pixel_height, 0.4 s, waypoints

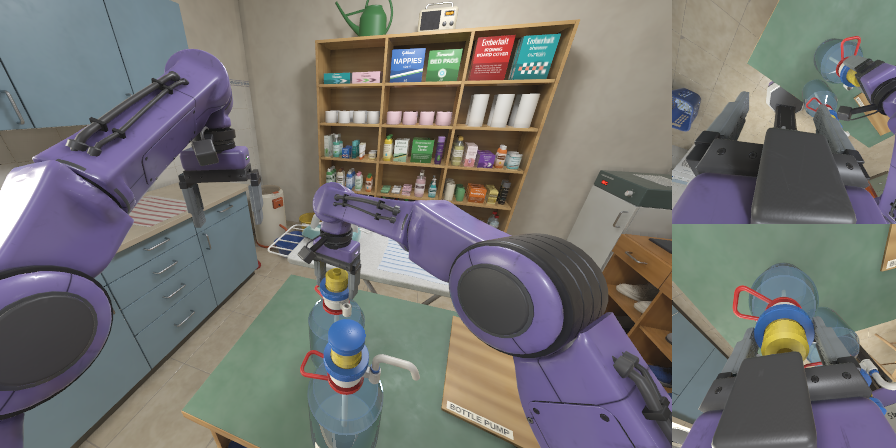R 2 393 464, 1 100 1, 86 0 -51, 78. L -196 190 412, 0 100 0, 99 0 12, 94. Base. Camera 639, 0 44 90, 100 0 0

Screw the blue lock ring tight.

R336287239500615501488 L229216449 B500500500
